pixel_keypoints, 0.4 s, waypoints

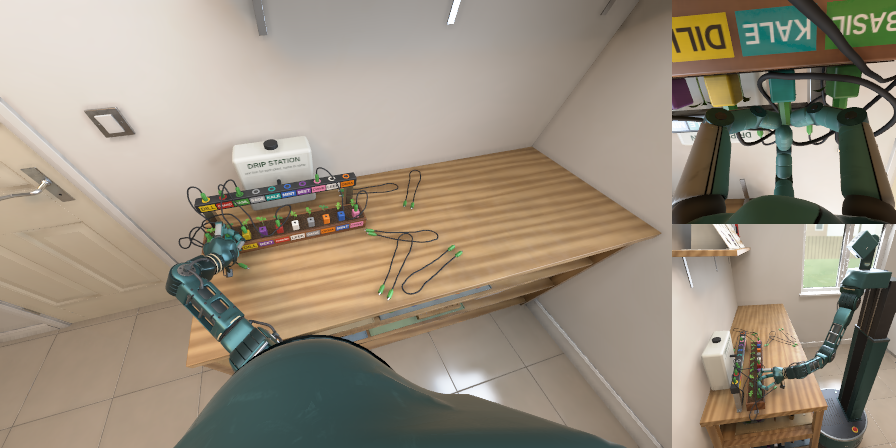R -374 17 760, -25 -60 76, -83 -27 -49, 4, tips 0 -11 137, 14 8 138, -3 2 127. Base. Camera 708, 0 -64 -77

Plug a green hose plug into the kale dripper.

R384543497394508502384504494t500492499i503502498m486508509 B500500500
